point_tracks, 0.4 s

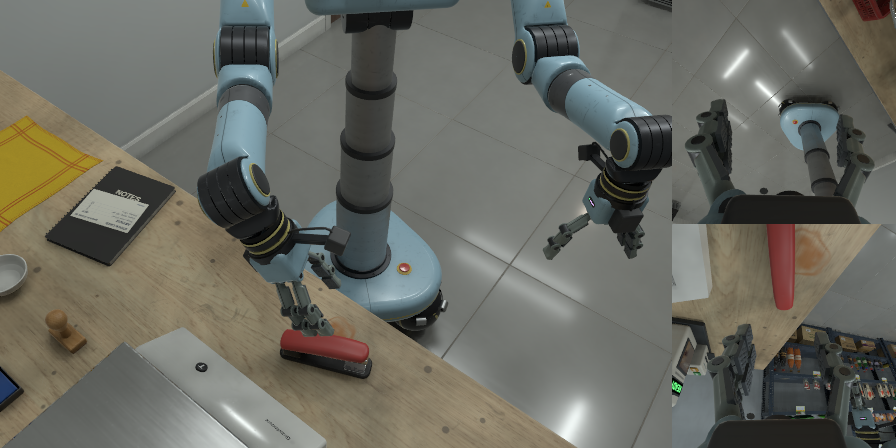R -14 115 811, 46 66 59, 26 -74 62, 66. L 398 44 922, 0 65 76, -99 9 -8, 104. Camera 854, 0 -65 -76
0: (280.9, 251.0, 0.740)
1: (316.1, 331.5, 0.785)
2: (333.0, 280.8, 0.838)
10: (613.3, 199.5, 0.831)
11: (547.9, 254.5, 0.917)
12: (622.6, 247.2, 0.927)

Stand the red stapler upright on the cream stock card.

0: (282.1, 267.2, 0.767)
1: (316.1, 344.2, 0.812)
2: (332.5, 294.4, 0.865)
10: (604.3, 216.4, 0.859)
11: (541.6, 268.2, 0.945)
12: (614.2, 261.0, 0.955)
